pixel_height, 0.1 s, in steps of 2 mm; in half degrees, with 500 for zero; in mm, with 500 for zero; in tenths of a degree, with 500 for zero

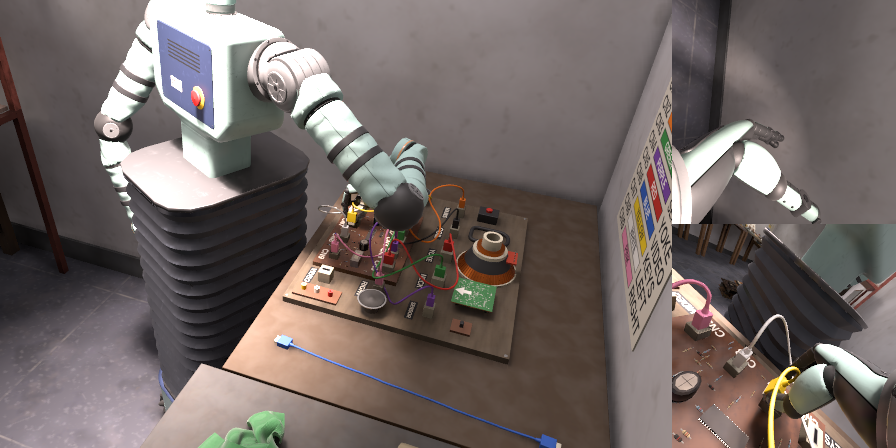R 74 753 1140, -12 99 -8, -95 -9 29, 6, tips 15 26 104, 13 53 105, 6 37 53. L -389 903 1452, 71 -35 61, 19 -74 -64, 81, tips 13 10 103, 18 -89 104, 3 -90 105. Base. Camera 1613, 2 56 82, 100 -4 0

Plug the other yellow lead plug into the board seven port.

R352214431501500500494t499512496i502487495m500500500 L195193355t500500500i500500500m500500500 B500500500
